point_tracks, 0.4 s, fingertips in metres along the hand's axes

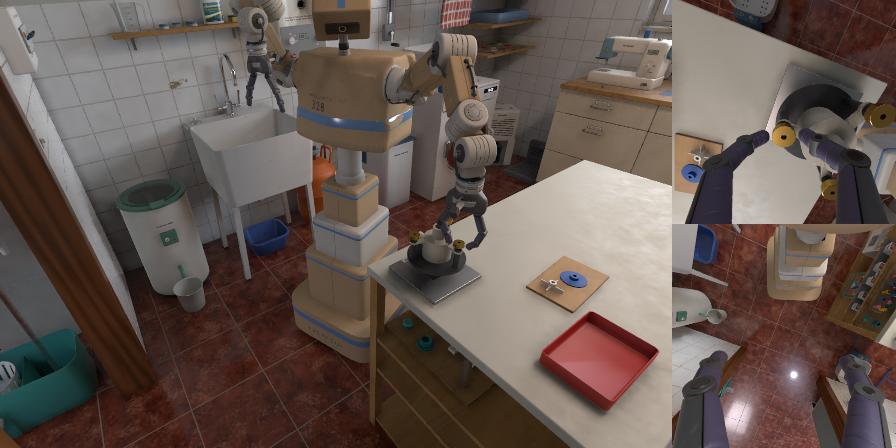R -225 -379 1178, 5 83 55, 80 30 -52, 126, tips 0 -74 146, 0 74 147. L 305 43 915, 5 83 55, -82 -28 49, 33, tips 0 25 146, 0 -25 146. Base. Camera 702, -5 -84 -55
0: (258.1, 63.2, 1.112)
1: (248.4, 100.8, 1.216)
2: (280.8, 106.8, 1.140)
3 thumb: (0.000, -0.074, 0.146)
4 index: (0.000, 0.074, 0.147)
10: (465.7, 198.0, 0.849)
11: (448.0, 237.2, 0.928)
12: (469.3, 243.7, 0.902)
13 thumb: (0.000, 0.025, 0.146)
14 index: (0.000, -0.025, 0.146)
base: (0.000, 0.000, 0.000)

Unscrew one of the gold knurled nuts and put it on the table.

0: (258.1, 63.2, 1.112)
1: (248.5, 100.7, 1.216)
2: (280.9, 106.7, 1.140)
10: (465.5, 198.0, 0.849)
11: (452.4, 238.6, 0.922)
12: (464.1, 242.1, 0.908)
13 thumb: (0.000, 0.017, 0.146)
14 index: (0.000, -0.017, 0.147)
